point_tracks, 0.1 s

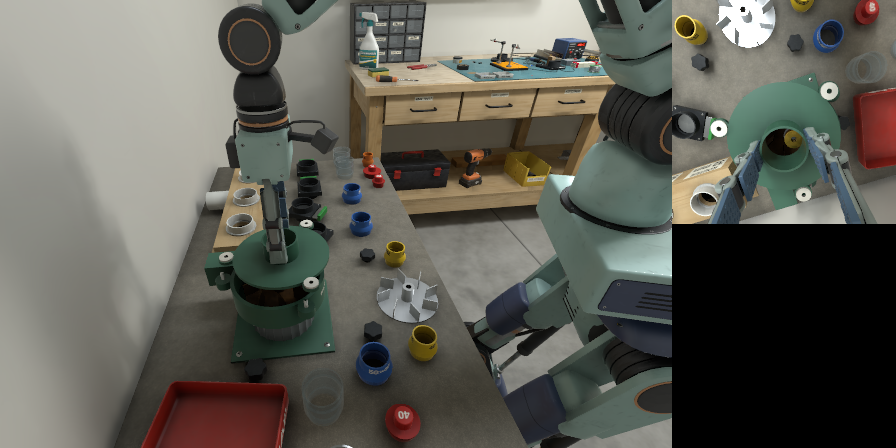R -89 22 554, 2 82 57, 5 56 -82, 56. Base. Camera 505, -2 -82 -57
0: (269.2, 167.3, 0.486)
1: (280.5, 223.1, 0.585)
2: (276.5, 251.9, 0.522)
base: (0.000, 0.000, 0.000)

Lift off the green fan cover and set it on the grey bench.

0: (287.1, 151.0, 0.509)
1: (295.1, 208.8, 0.604)
2: (293.2, 231.4, 0.549)
